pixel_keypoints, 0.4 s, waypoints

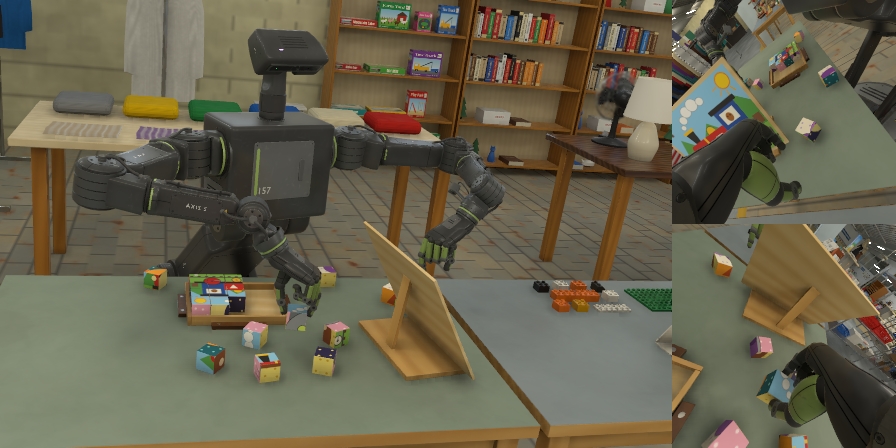R -78 174 1458, -11 96 27, 99 9 7, 22, tips 15 21 124, 15 72 126, 6 44 70, -10 41 62, -21 39 56. L 241 104 1736, -11 94 33, 88 -6 47, 34, tips 15 -13 124, 15 -80 125, 6 -44 74, -10 -40 66, -21 -39 59. Base. Camera 742, 11 -94 -33

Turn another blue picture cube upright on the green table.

R465549502452630503466632502t500504499i501495499m500500501r501499501l501500501 L607493501606561499590563501t500501500i500500500m500500500r500500500l500500499 B501500500
